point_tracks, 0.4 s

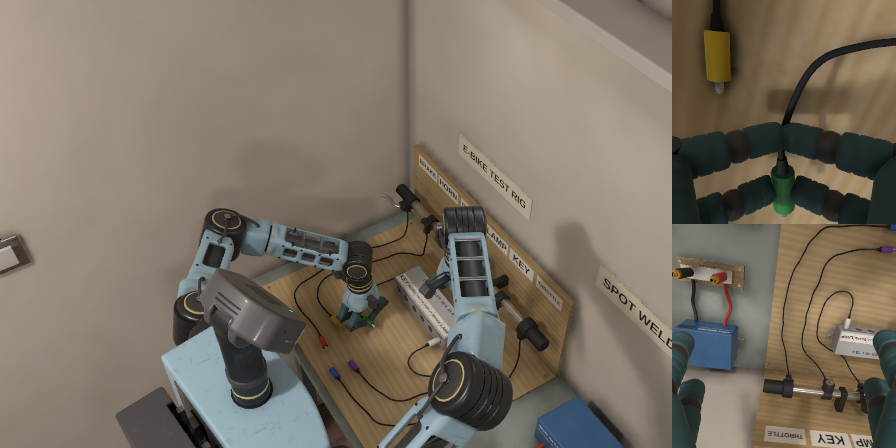R 228 157 1498, 7 70 71, -60 -54 59, 112, tips 19 -66 131, 19 66 131, -19 66 131, -19 -66 131. L 65 234 1959, 8 69 72, 75 -51 42, 0, tips 19 5 108, 19 -6 108, -19 -12 107, -19 11 107. Base. Camera 2398, -7 -70 -71
0: (460.4, 265.1, 1.412)
1: (482.9, 329.9, 1.459)
2: (434.2, 287.0, 1.537)
3: (0.019, -0.066, 0.131)
4: (0.019, 0.066, 0.131)
5: (-0.019, 0.066, 0.131)
6: (-0.019, -0.066, 0.131)
10: (359.2, 288.0, 1.873)
11: (364.9, 317.2, 1.963)
12: (358.8, 321.9, 1.955)
13: (0.019, 0.005, 0.108)
14: (0.019, -0.006, 0.108)
15: (-0.019, -0.012, 0.107)
16: (-0.019, 0.011, 0.107)
base: (0.000, 0.000, 0.000)

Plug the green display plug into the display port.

0: (460.6, 265.1, 1.412)
1: (483.1, 330.0, 1.459)
2: (434.4, 287.0, 1.537)
10: (373.1, 286.1, 1.843)
11: (375.8, 314.8, 1.935)
12: (374.3, 321.5, 1.922)
13: (0.019, -0.010, 0.093)
14: (0.019, 0.016, 0.084)
15: (-0.019, 0.010, 0.086)
16: (-0.019, -0.010, 0.086)
